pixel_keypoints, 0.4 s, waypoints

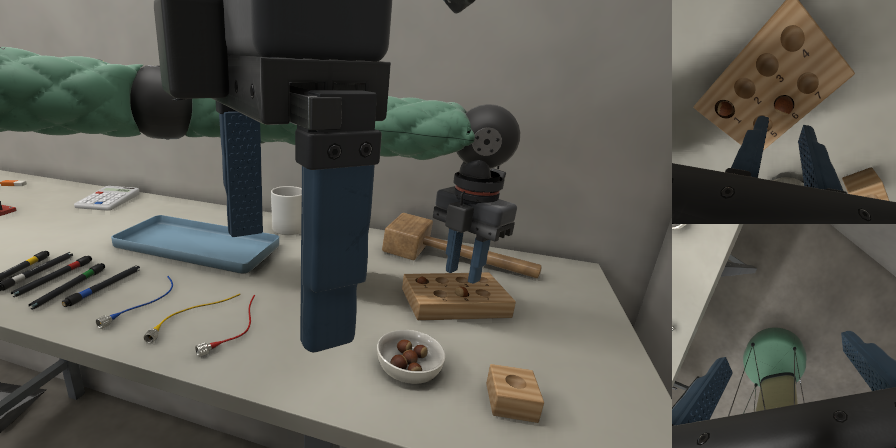R -30 15 216, -4 93 36, 44 34 -83, 110. L 201 72 675, -4 93 37, 63 31 -72, 32. Camera 387, 4 -93 -36

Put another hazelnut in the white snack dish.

R436144499407481499497643499 L639465518640581518614562518
